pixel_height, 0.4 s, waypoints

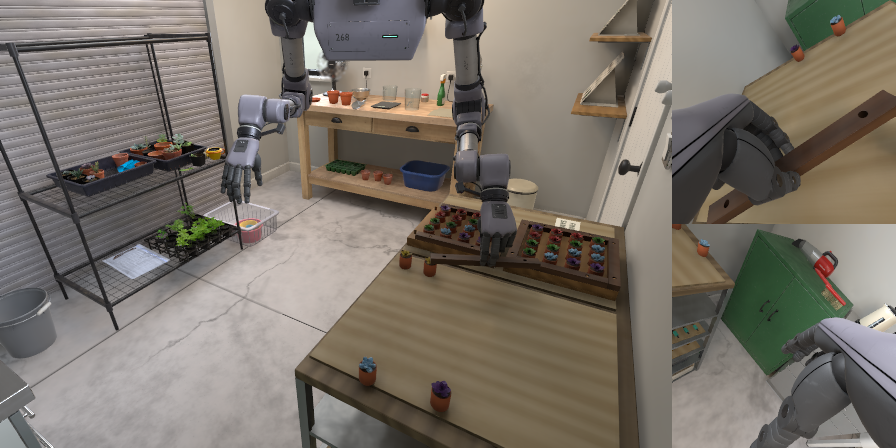R -241 408 986, 0 100 0, -21 0 -98, 96, tips 15 -12 123, 26 105 124, 5 106 125, -16 106 122, -40 102 103. L 355 527 810, -1 100 -7, 16 7 98, 18, tips 15 -30 124, 22 -64 126, 5 -64 125, -12 -43 56, -28 -40 51. Base. Camera 622, -1 46 89, 100 2 0

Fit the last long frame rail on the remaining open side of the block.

R251189214500500500500 L468242094500552501485t503475491i499513496m500512495r500501501l500501501
